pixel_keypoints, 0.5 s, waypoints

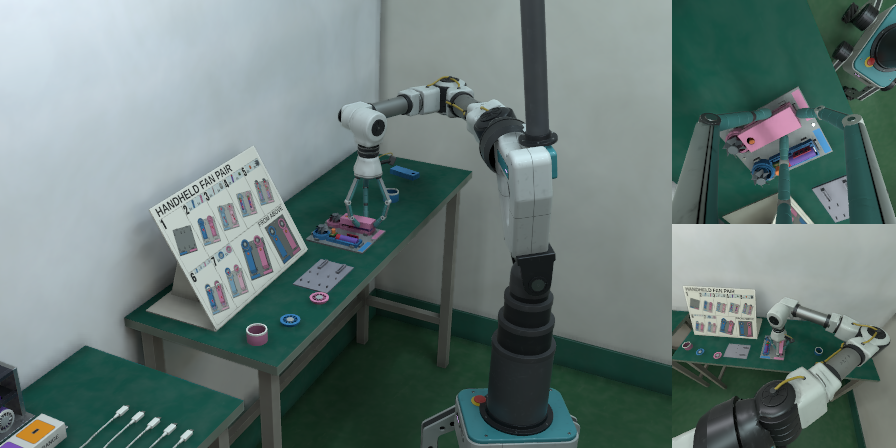R 87 -8 2409, -1 89 45, 3 45 -89, 43, tips 0 -29 199, 24 14 199, -24 14 199. Base. Camera 1097, 0 -90 -44

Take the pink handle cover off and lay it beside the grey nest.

R530432498529483497530496500t500500500i500500500m501499500 B500500500
